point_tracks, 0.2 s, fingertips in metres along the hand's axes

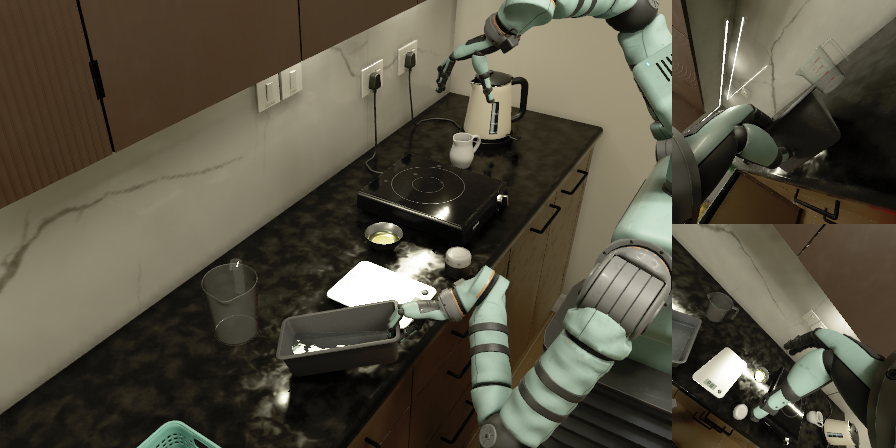R 235 -240 1196, 3 83 56, -82 -30 49, 81, tips 13 -10 103, 18 89 104, 3 90 105. L 121 225 1306, -44 78 44, 89 32 32, 0, tips 10 -33 103, 16 -45 102, 3 -44 106. Camera 1023, -2 -83 -56
0: (469.4, 25.8, 1.129)
1: (489.5, 97.1, 1.171)
2: (439.2, 85.9, 1.221)
3 thumb: (0.013, -0.010, 0.103)
4 index: (0.018, 0.089, 0.104)
5 middle: (0.003, 0.090, 0.105)
10: (425.8, 291.5, 1.253)
11: (400.0, 337.0, 1.309)
12: (391.4, 334.4, 1.303)
13 thumb: (0.010, -0.033, 0.103)
14 index: (0.016, -0.045, 0.102)
15 middle: (0.003, -0.044, 0.106)

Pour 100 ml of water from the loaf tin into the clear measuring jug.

0: (469.8, 25.8, 1.129)
1: (489.8, 97.0, 1.171)
2: (439.5, 85.8, 1.221)
10: (425.8, 285.4, 1.245)
11: (399.9, 331.5, 1.301)
12: (391.2, 328.8, 1.295)
13 thumb: (0.018, -0.066, 0.083)
14 index: (0.016, -0.035, 0.097)
15 middle: (0.005, -0.027, 0.095)
